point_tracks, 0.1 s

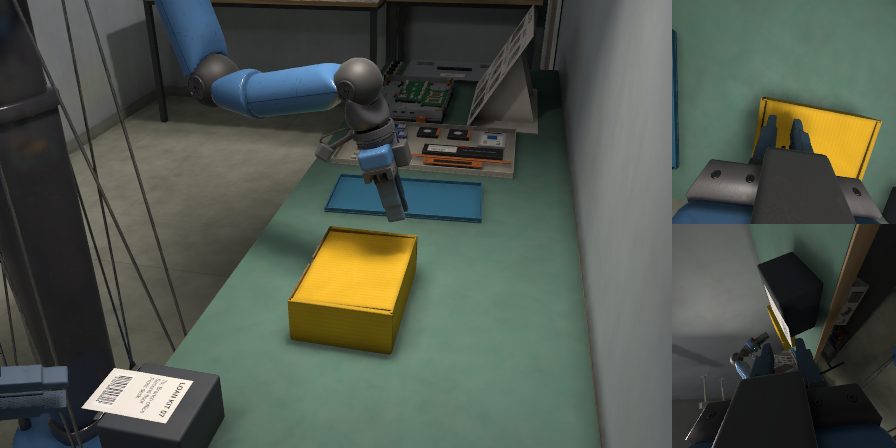R -343 203 825, 91 3 42, -26 82 51, 32. L 102 -24 1127, 30 87 38, -24 46 -86, 22. Base. Camera 657, -2 -88 -47
0: (-57.4, 397.1, 0.774)
1: (56.5, 373.9, 0.812)
2: (54.4, 403.3, 0.839)
10: (376.0, 142.8, 1.082)
11: (393.9, 214.2, 1.109)
12: (398.0, 203.3, 1.145)
base: (0.000, 0.000, 0.000)

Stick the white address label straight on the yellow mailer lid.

0: (-53.9, 396.9, 0.776)
1: (59.7, 373.9, 0.814)
2: (57.3, 403.2, 0.840)
10: (376.3, 142.9, 1.082)
11: (394.1, 214.4, 1.109)
12: (398.2, 203.4, 1.145)
